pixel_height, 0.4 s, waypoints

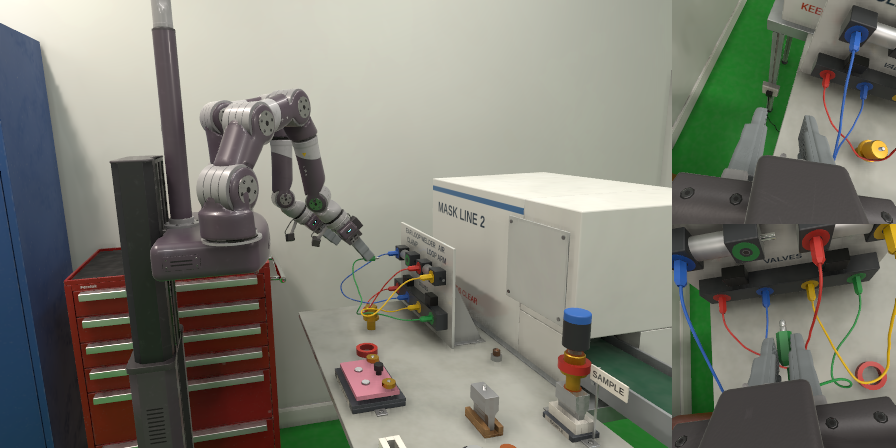R 80 364 1363, 61 78 15, 26 -2 -97, 14. L -18 357 1548, 70 67 26, 35 0 -94, 33. Base. Camera 594, -1 19 98, 100 3 0

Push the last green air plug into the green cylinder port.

R384257203501503500486 L333238237500500500500 B500500500
